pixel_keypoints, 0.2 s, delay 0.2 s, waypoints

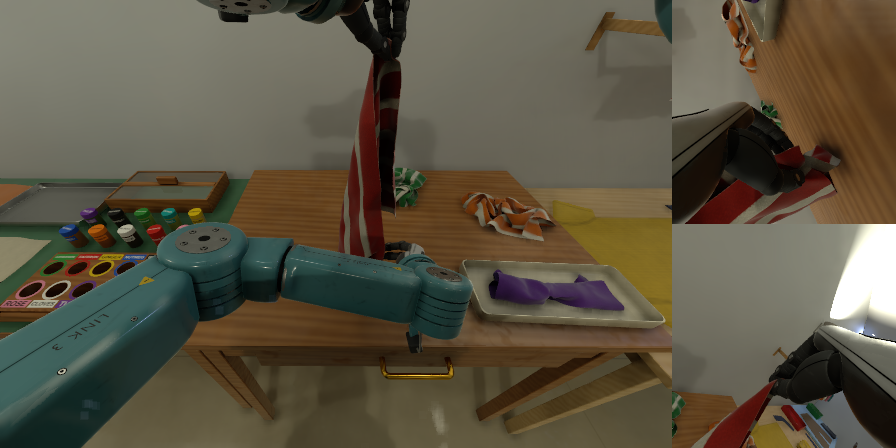R 69 -233 323, 47 23 85, 52 -85 -5, 0, tips 15 41 125, 21 48 125, 6 46 124. L 89 71 519, -60 -1 80, -76 32 -57, 28, tips 15 -24 124, 21 -66 126, 4 -68 125. Base. Head 0 42. Camera 1308, 0 -74 -67

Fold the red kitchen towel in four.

R514103501548242499556222499t504531484i497479489m498492496 L593561500535554508546544493t500494500i500510500m500508500 B500500500 E500502
